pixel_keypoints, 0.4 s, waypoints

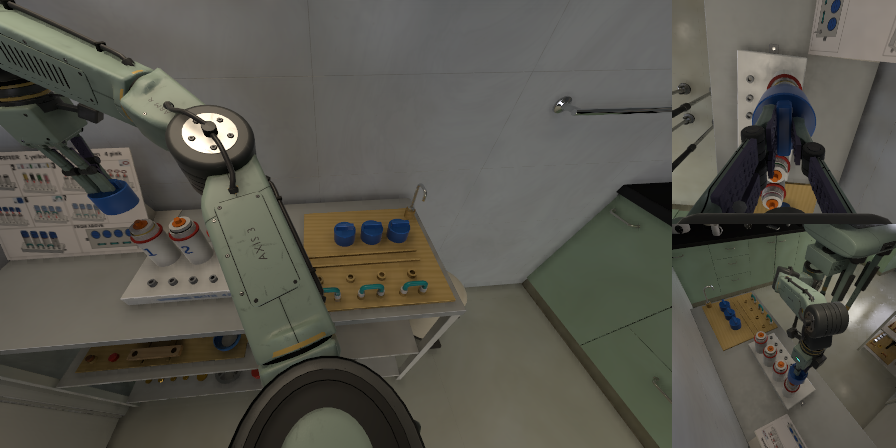R -473 -87 448, 0 70 71, -19 -70 69, 13. Base. Head -5 45. Camera 548, 0 -71 -71

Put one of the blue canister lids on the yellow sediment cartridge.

R225365552272454553277445532 B500500500
